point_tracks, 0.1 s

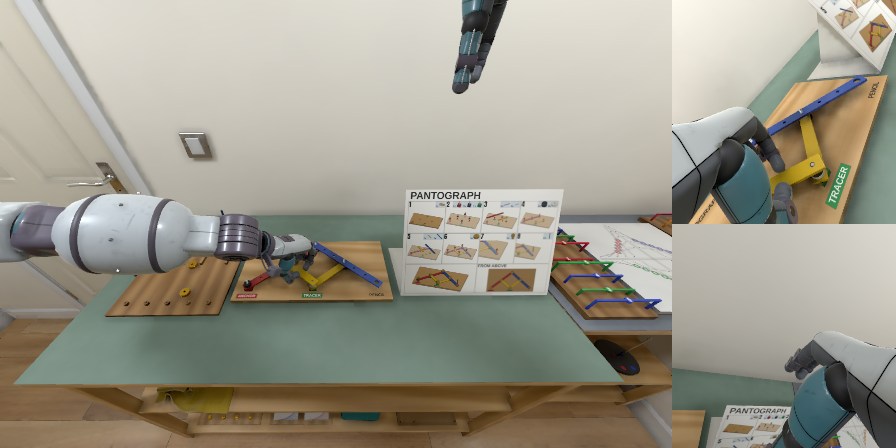R 209 -242 363, 0 78 63, 45 -56 69, 119, tips 21 -14 152, 30 130 154, 6 130 155. L -102 142 658, 5 76 65, -60 54 -59, 7, tips 24 -39 133, 26 -75 136, 9 -56 78. Base. Camera 571, 0 -77 -63
0: (497.6, -38.4, 0.287)
1: (461.1, 78.8, 0.315)
2: (465.9, 69.7, 0.411)
3: (0.021, -0.014, 0.152)
4: (0.030, 0.130, 0.154)
5: (0.006, 0.130, 0.155)
10: (293.1, 242.7, 0.580)
11: (297.0, 274.5, 0.650)
12: (303.3, 268.5, 0.666)
13: (0.024, -0.039, 0.133)
14: (0.026, -0.075, 0.136)
15: (0.009, -0.056, 0.078)
base: (0.000, 0.000, 0.000)

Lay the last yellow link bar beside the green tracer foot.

0: (497.6, -38.1, 0.287)
1: (461.2, 79.1, 0.315)
2: (465.7, 69.9, 0.411)
10: (294.2, 244.8, 0.587)
11: (298.0, 275.8, 0.658)
12: (302.7, 271.3, 0.670)
13: (0.025, -0.046, 0.130)
14: (0.027, -0.068, 0.132)
